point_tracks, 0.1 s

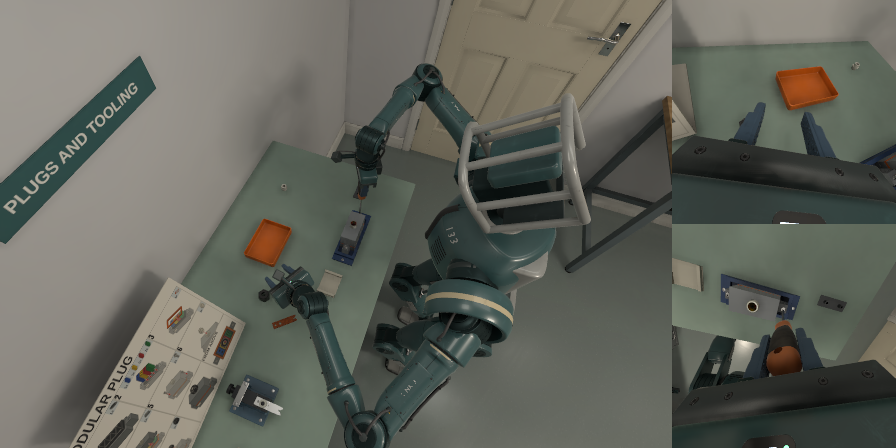R 82 -113 1095, -2 49 87, -13 -86 49, 33. L -172 148 1038, -55 -25 80, 75 -57 34, 50. Base. Camera 1096, 2 -51 -86
0: (365.4, 161.5, 0.990)
1: (363.1, 193.6, 1.082)
2: (360.3, 179.6, 1.108)
10: (295.1, 289.9, 0.942)
11: (285.8, 266.2, 1.050)
12: (266.5, 281.1, 1.026)
base: (0.000, 0.000, 0.000)

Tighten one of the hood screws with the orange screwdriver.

0: (365.8, 161.4, 0.991)
1: (363.7, 188.8, 1.091)
2: (359.9, 184.3, 1.099)
10: (295.1, 289.8, 0.943)
11: (285.8, 266.1, 1.050)
12: (266.5, 281.1, 1.027)
